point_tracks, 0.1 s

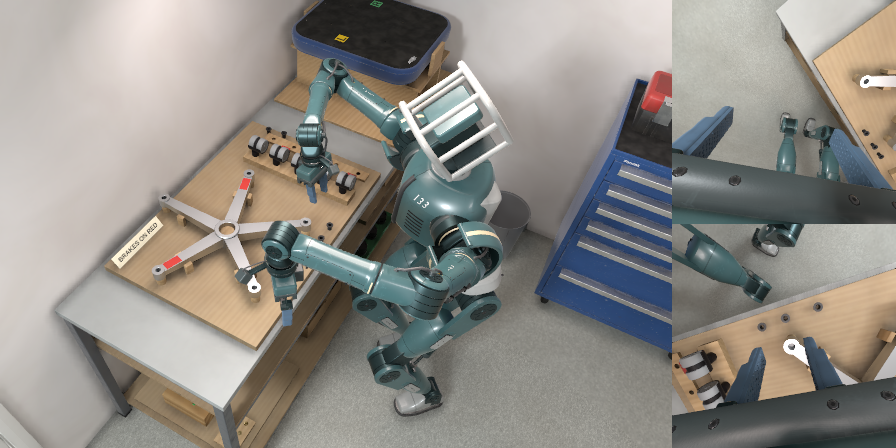R -51 -89 1698, 9 71 70, -55 62 -56, 44. L -119 167 1309, -5 65 76, -21 -75 63, 110. Base. Camera 1476, 5 -65 -76
0: (312.7, 160.2, 1.614)
1: (323.8, 186.1, 1.716)
2: (311.2, 199.1, 1.680)
10: (280.6, 265.6, 1.218)
11: (277.6, 274.0, 1.349)
12: (286.6, 322.0, 1.268)
base: (0.000, 0.000, 0.000)

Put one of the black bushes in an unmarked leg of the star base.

0: (314.8, 172.9, 1.654)
1: (327.0, 199.2, 1.751)
2: (312.1, 210.6, 1.718)
10: (280.6, 265.5, 1.217)
11: (277.6, 273.9, 1.349)
12: (286.6, 321.9, 1.268)
